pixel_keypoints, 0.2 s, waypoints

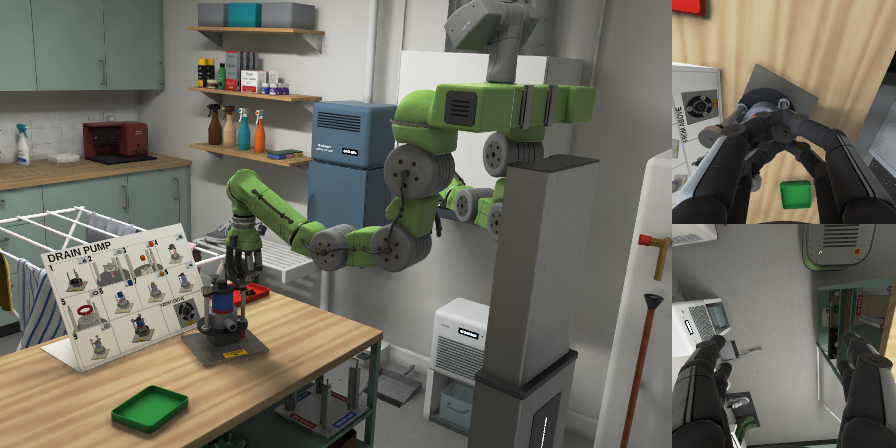R 280 38 1997, -5 96 26, -68 16 -71, 126, tips 18 -74 147, 18 74 147, -18 74 147, -18 -74 147. L -244 150 1604, -5 96 26, 86 18 -49, 0, tips 19 2 145, 18 -4 146, -18 -3 145, -18 5 147. Base. Camera 759, 5 -96 -26

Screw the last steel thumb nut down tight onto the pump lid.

R587463500 L408518500409586497406581501t499491496i500515493m500514493r500483492 B500500500
